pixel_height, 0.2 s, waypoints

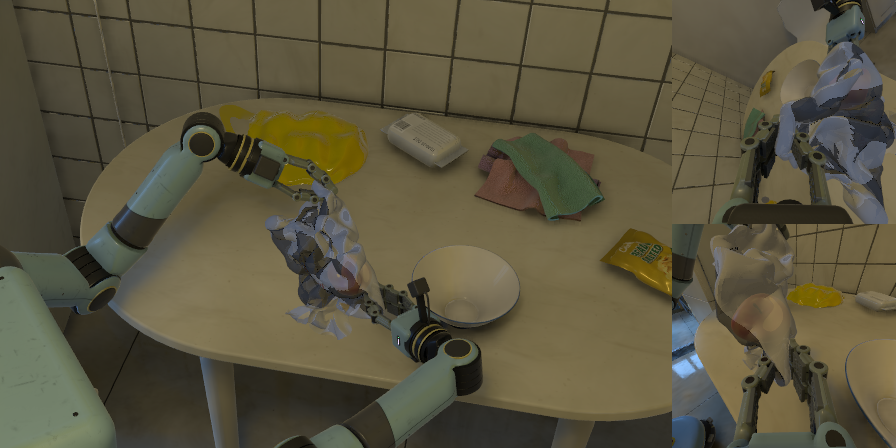R 74 1125 1038, -53 22 82, 84 1 54, 3. L -2 991 1152, 89 44 -7, -41 76 -51, 1. Camera 1234, 1 68 73, 100 -1 0

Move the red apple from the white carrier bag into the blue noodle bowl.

R373296108500500500499 L321184239492499494499
